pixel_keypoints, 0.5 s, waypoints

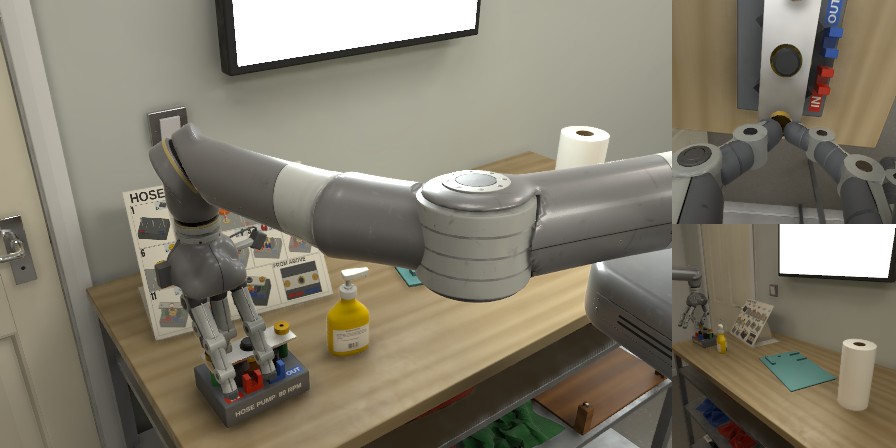R -180 171 936, 1 89 46, 61 36 -70, 0, tips 0 -14 176, 30 104 172, 0 10 178, -30 104 172. Base. Camera 1535, -1 -89 -46

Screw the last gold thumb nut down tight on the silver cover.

R368564501367669495387670507t500496500i500521485m500506500r500520485 B500500500
